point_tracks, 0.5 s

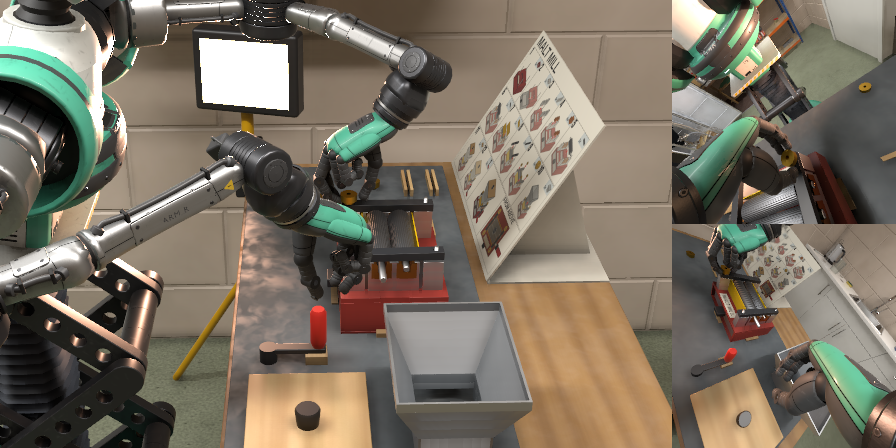R -9 71 1218, -1 87 49, 80 -29 52, 18, tips 15 31 124, 23 63 125, 6 64 125, -10 40 66, -21 39 60. L 21 -45 1541, 0 88 47, 99 -6 11, 27, tips 17 -26 124, 24 -68 125, 7 -68 125, -10 -41 57, -22 -41 52. Base. Camera 858, 0 -87 -49
0: (327.8, 193.0, 1.159)
1: (314.6, 288.3, 1.208)
2: (340.4, 278.1, 1.228)
3: (0.015, 0.031, 0.124)
4: (0.023, 0.063, 0.125)
5: (0.006, 0.064, 0.125)
6: (-0.010, 0.040, 0.066)
7: (-0.021, 0.039, 0.060)
10: (349.2, 117.8, 1.485)
11: (364.3, 191.8, 1.544)
12: (333.2, 193.5, 1.538)
13: (0.017, -0.026, 0.124)
14: (0.024, -0.068, 0.125)
15: (0.007, -0.068, 0.125)
16: (-0.010, -0.041, 0.057)
17: (-0.022, -0.041, 0.052)
base: (0.000, 0.000, 0.000)

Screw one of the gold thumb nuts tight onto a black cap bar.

0: (327.8, 192.9, 1.159)
1: (314.4, 288.2, 1.208)
2: (340.6, 277.9, 1.228)
7: (-0.022, 0.039, 0.060)
10: (349.0, 118.1, 1.484)
11: (362.0, 188.6, 1.553)
12: (334.3, 197.4, 1.527)
13: (0.016, -0.024, 0.124)
14: (0.024, -0.070, 0.125)
15: (0.007, -0.070, 0.125)
16: (-0.010, -0.040, 0.063)
17: (-0.021, -0.038, 0.058)
